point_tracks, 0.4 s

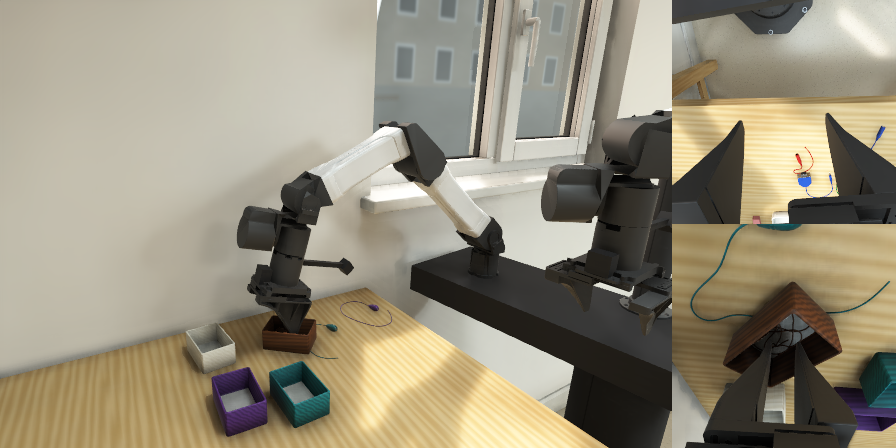R -82 194 798, -25 96 15, 47 26 -84, 22. L 396 129 598, -1 96 29, 57 25 -78, 75. Camera 1251, 1 -96 -28
0: (306.9, 265.9, 0.779)
1: (287.6, 320.7, 0.816)
2: (296.2, 331.0, 0.780)
10: (633.3, 233.5, 0.563)
11: (654.0, 328.8, 0.561)
12: (580.6, 300.9, 0.636)

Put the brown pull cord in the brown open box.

0: (326.3, 217.1, 0.751)
1: (302.4, 275.9, 0.783)
2: (312.1, 284.5, 0.748)
10: (633.2, 233.5, 0.563)
11: (654.0, 328.8, 0.561)
12: (580.5, 300.9, 0.635)
